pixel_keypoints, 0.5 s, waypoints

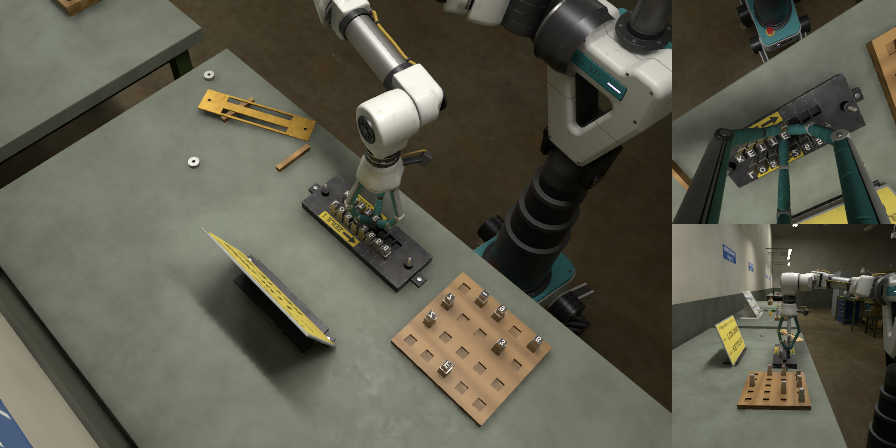R 77 -11 1222, 0 52 86, -28 82 -50, 12, tips 0 -12 199, 11 6 199, -11 6 200. Base. Camera 1090, 0 -52 -85

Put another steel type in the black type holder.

R542438500541477501536502498t500495500i504503501m497502500 B500500500
